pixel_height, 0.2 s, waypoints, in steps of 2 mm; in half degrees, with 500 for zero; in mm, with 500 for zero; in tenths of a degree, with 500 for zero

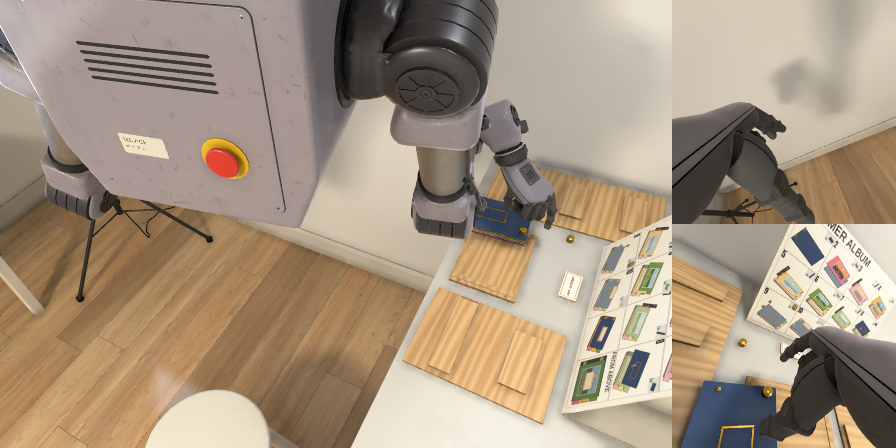R 368 793 757, 0 100 0, 66 0 -75, 52, tips 15 2 124, 25 95 126, 5 43 75, -11 40 66, -27 38 59. L -374 726 1042, 0 100 0, -29 0 -96, 96, tips 15 12 123, 26 -105 124, 5 -106 125, -16 -106 122, -40 -102 103. Base. Camera 1619, -4 73 69, 100 5 0

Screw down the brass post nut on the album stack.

R522211413500471500487t500510489i499490493m500500500r500500500l500500500 Li500500500m500500500 B500500500
